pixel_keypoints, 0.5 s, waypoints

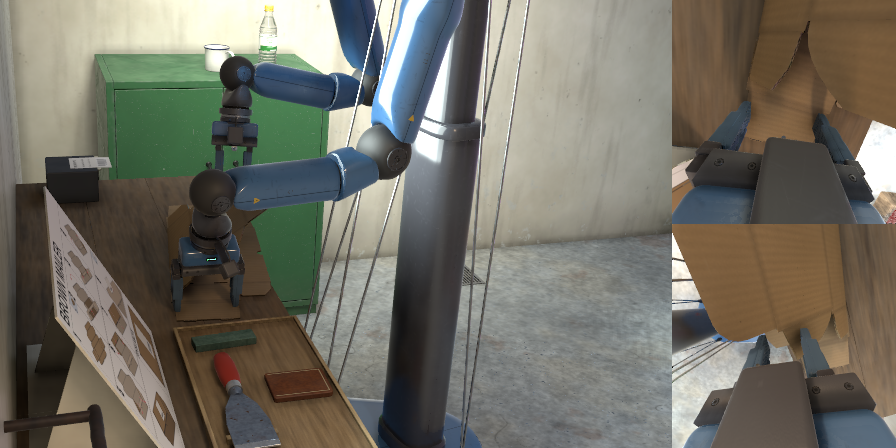R -220 -93 1849, -6 99 11, -99 -4 -16, 46. L -227 131 1519, -13 81 56, 95 -6 31, 90. Base. Camera 708, 6 -93 -37

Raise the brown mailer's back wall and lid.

R376320485392409485351403483 L375537503400615503340624503 B500500500
